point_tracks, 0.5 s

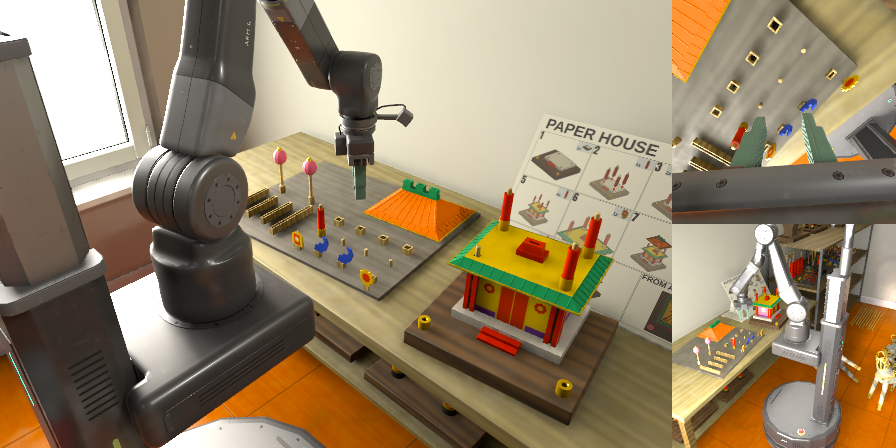R 46 -71 1040, 4 86 51, 5 51 -86, 36. Base. Camera 651, -2 -86 -52
0: (357.5, 129.2, 0.979)
1: (357.1, 180.6, 1.064)
2: (359.6, 193.4, 1.016)
base: (0.000, 0.000, 0.000)

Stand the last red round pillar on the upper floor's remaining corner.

0: (320.2, 137.5, 1.072)
1: (321.2, 184.1, 1.158)
2: (323.4, 196.0, 1.110)
